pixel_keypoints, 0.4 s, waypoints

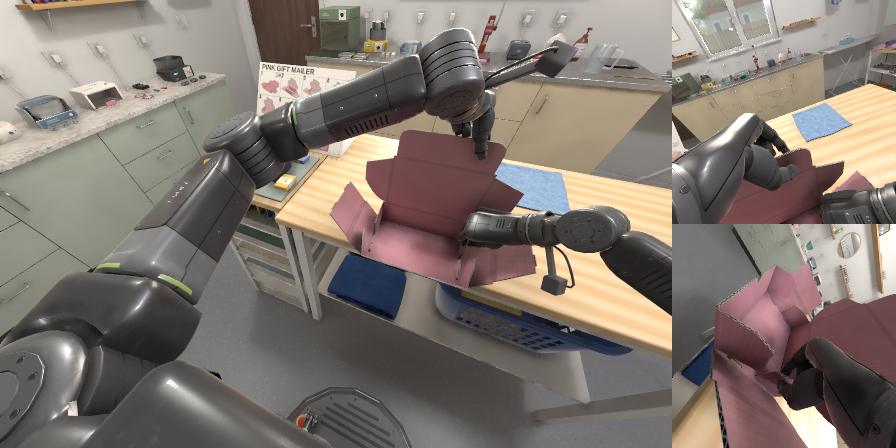R 318 47 568, 10 33 94, -91 -36 22, 0, tips 13 42 121, 17 53 124, 7 45 63, -10 42 56, -22 42 51. L 287 -150 453, 48 60 64, -40 80 -44, 7, tips 15 -27 124, 16 -55 125, 6 -43 75, -10 -40 65, -22 -39 59. Base. Head 24 44. Camera 1358, -2 -68 -73

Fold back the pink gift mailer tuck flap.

R652510525632535518624531518t506521490i504476487m500500500r500500500l500500500 L639295508645390509646380502t502485496i502513495m500500498r500500500l501500499 B500500500
